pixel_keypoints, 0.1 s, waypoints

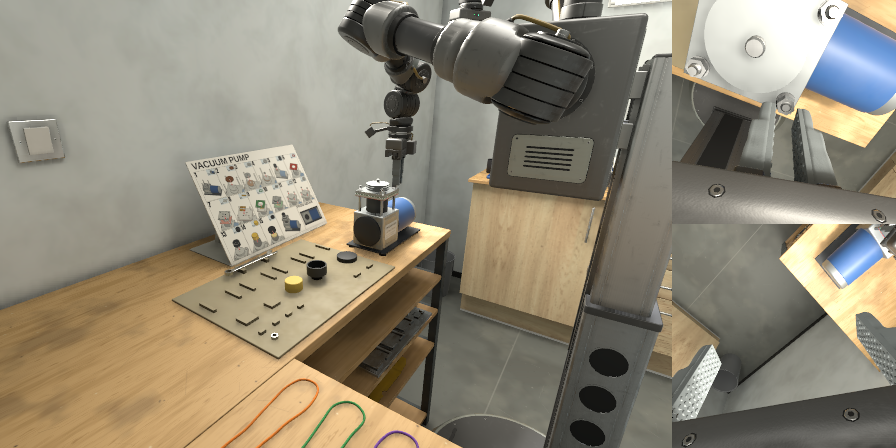R 376 -482 1079, -1 94 34, -91 13 -39, 110. L 176 -127 1070, 0 94 34, 43 -31 85, 15. Base. Camera 444, 0 -94 -34

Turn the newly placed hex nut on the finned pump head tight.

R633182500 L562370507556430505563434507 B500500500
